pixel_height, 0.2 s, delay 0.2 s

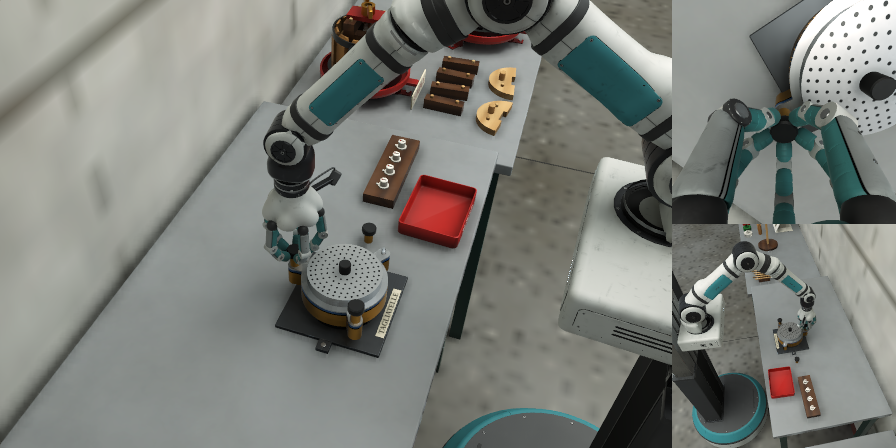R -63 898 866, 0 100 0, -20 0 -98, 24, tips 0 -20 146, 19 -5 146, 11 16 145, -11 16 146, -19 -5 145. Base. Camera 1010, 1 69 72, 100 -2 0

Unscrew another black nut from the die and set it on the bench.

R293248113500401500485t500515492i479505487m489482487r513483487l520506488 B500500500
